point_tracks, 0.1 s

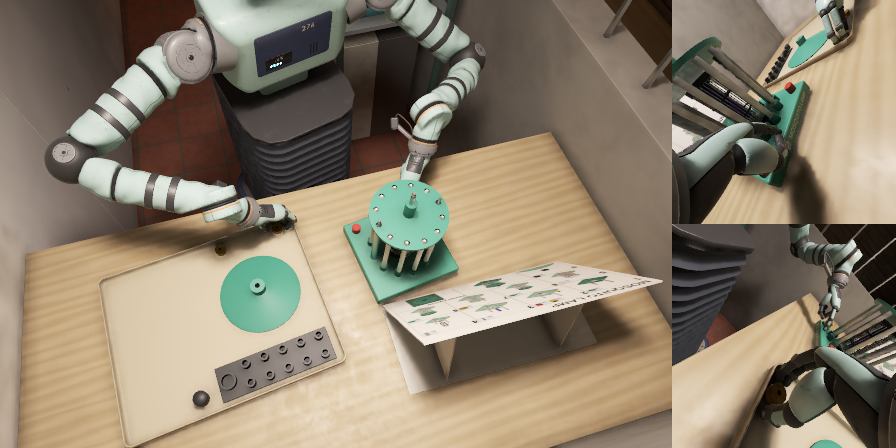R -141 6 1107, 1 46 89, 96 -24 12, 35, tips 13 15 105, 20 63 105, 6 64 105. L 167 -77 1133, -1 49 87, 29 -83 47, 0, tips 28 -66 80, 25 -100 98, 4 -34 54. Base. Camera 1000, -1 -46 -89
0: (268.5, 200.1, 1.000)
1: (264.0, 228.4, 1.104)
2: (286.8, 222.7, 1.110)
3: (0.013, 0.015, 0.105)
4: (0.020, 0.063, 0.105)
5: (0.006, 0.064, 0.105)
10: (411.1, 161.3, 1.029)
11: (404.5, 188.0, 1.138)
12: (402.7, 194.6, 1.129)
13: (0.028, -0.066, 0.080)
14: (0.025, -0.100, 0.098)
15: (0.004, -0.034, 0.054)
base: (0.000, 0.000, 0.000)

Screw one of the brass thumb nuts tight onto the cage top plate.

0: (269.0, 200.3, 1.001)
1: (266.2, 228.1, 1.104)
2: (285.2, 223.4, 1.110)
3: (0.013, 0.021, 0.104)
4: (0.020, 0.058, 0.105)
5: (0.006, 0.060, 0.105)
10: (410.3, 164.7, 1.034)
11: (404.4, 189.4, 1.145)
12: (402.6, 196.1, 1.136)
13: (0.027, -0.065, 0.080)
14: (0.025, -0.088, 0.103)
